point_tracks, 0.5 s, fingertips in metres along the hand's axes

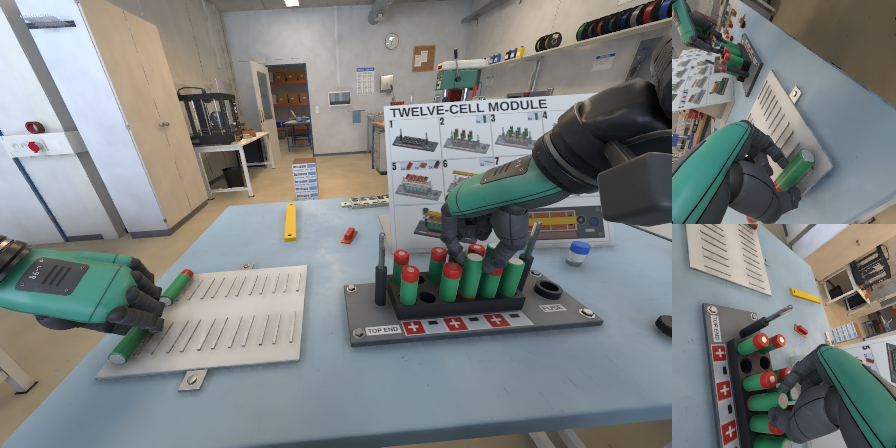R 174 44 302, 25 77 59, -72 -26 64, 7, tips 16 32 124, 16 62 126, 6 45 63, -11 43 56, -22 42 51. L -260 137 318, 0 64 77, -100 4 -3, 13, tips 15 -27 124, 15 -66 125, 6 -44 74, -10 -40 66, -21 -39 60. Base. Head 9 4. Camera 268, -6 -90 -44
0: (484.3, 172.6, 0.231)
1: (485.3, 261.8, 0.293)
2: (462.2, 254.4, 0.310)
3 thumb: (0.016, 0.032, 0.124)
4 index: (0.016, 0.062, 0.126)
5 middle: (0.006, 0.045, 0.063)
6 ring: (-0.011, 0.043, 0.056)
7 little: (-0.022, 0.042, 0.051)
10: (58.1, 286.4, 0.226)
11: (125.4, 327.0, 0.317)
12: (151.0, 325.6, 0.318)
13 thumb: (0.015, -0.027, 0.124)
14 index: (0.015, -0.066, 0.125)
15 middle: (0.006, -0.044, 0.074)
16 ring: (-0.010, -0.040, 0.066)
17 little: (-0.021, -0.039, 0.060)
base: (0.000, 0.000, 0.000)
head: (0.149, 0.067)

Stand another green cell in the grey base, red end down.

0: (482.2, 182.1, 0.235)
1: (480.7, 267.1, 0.299)
2: (463.6, 261.4, 0.312)
3 thumb: (0.017, 0.045, 0.121)
4 index: (0.018, 0.049, 0.122)
5 middle: (0.006, 0.044, 0.063)
6 ring: (-0.010, 0.043, 0.056)
7 little: (-0.021, 0.041, 0.051)
10: (58.6, 286.6, 0.226)
11: (126.0, 327.0, 0.317)
12: (150.9, 325.7, 0.319)
13 thumb: (0.015, -0.029, 0.124)
14 index: (0.015, -0.065, 0.125)
head: (0.148, 0.069)
